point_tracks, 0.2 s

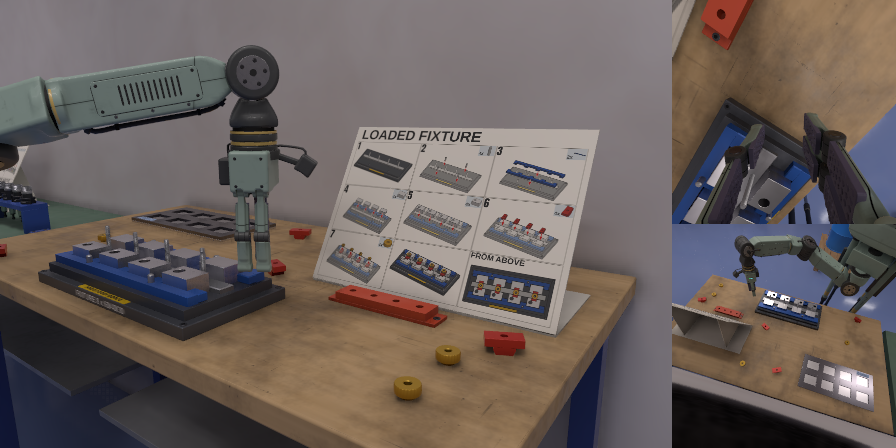R -110 42 751, 0 97 23, -6 23 -97, 42. Base. Camera 1164, -2 -98 -22
0: (254.1, 168.1, 0.723)
1: (261.6, 246.3, 0.781)
2: (252.7, 258.5, 0.721)
base: (0.000, 0.000, 0.000)

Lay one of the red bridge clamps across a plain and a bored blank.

0: (277.8, 179.7, 0.719)
1: (290.5, 258.3, 0.773)
2: (271.4, 270.5, 0.717)
